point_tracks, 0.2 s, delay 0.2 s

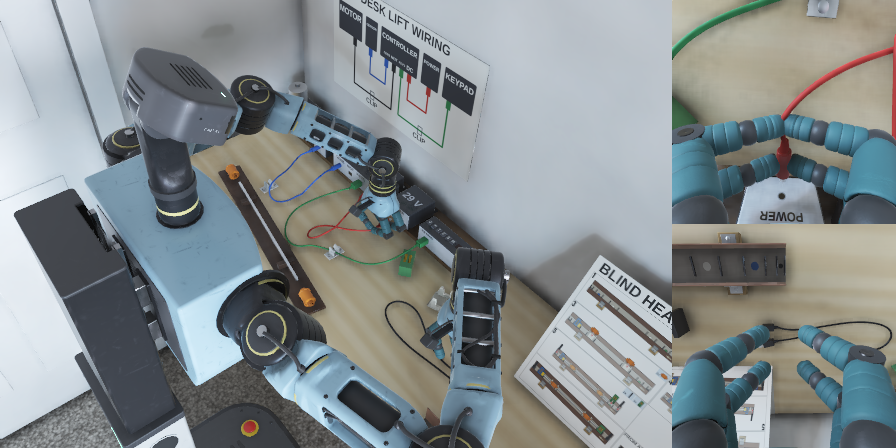R 204 222 1101, 0 69 72, -60 -58 55, 23, tips 19 -20 131, 19 20 131, -19 20 131, -19 -20 131. L 98 17 1535, -2 71 70, -64 -55 53, 0, tips 19 5 107, 19 -6 106, -19 -10 106, -19 10 106. Base. Camera 1142, 0 -69 -72
0: (466.3, 312.1, 1.014)
1: (465.0, 363.0, 1.089)
2: (446.9, 345.3, 1.113)
3: (0.019, -0.020, 0.131)
4: (0.019, 0.020, 0.131)
5: (-0.019, 0.020, 0.131)
6: (-0.019, -0.020, 0.131)
10: (380.5, 192.3, 1.451)
11: (373.9, 227.8, 1.540)
12: (379.6, 232.5, 1.530)
13: (0.019, 0.005, 0.107)
14: (0.019, -0.006, 0.106)
15: (-0.019, -0.010, 0.106)
16: (-0.019, 0.010, 0.106)
base: (0.000, 0.000, 0.000)

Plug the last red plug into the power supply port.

0: (466.3, 312.1, 1.014)
1: (465.0, 363.0, 1.089)
2: (447.0, 345.4, 1.113)
3: (0.019, -0.019, 0.131)
4: (0.019, 0.020, 0.132)
6: (-0.019, -0.021, 0.131)
10: (385.2, 189.8, 1.457)
11: (378.4, 225.3, 1.547)
12: (384.1, 230.0, 1.536)
13: (0.019, -0.003, 0.099)
14: (0.019, 0.007, 0.095)
15: (-0.019, 0.003, 0.096)
16: (-0.019, -0.003, 0.096)
base: (0.000, 0.000, -0.001)
